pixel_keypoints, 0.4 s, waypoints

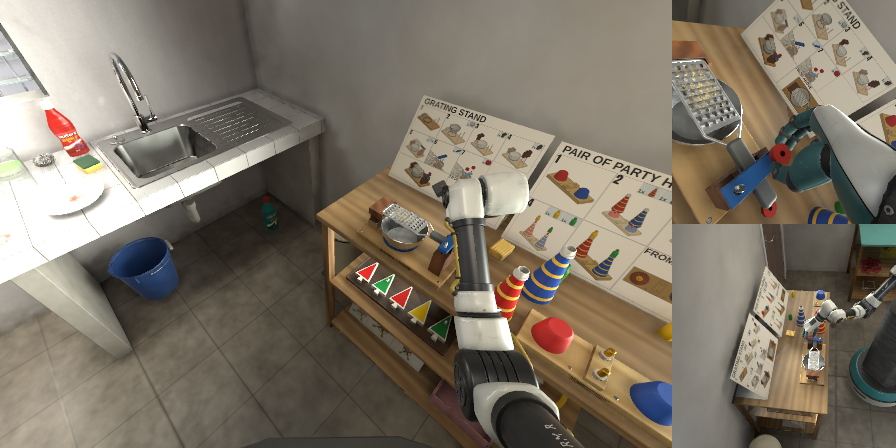R 312 9 730, 0 70 71, 29 -68 67, 22, tips 15 31 124, 24 68 125, 7 68 125, -10 40 64, -21 39 57. Base. Head -1 43. Camera 657, 0 -71 -70

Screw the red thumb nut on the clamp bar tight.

R639447499619505514628501485t500512497i499494499m499493499r500500496l501500498 B500500500
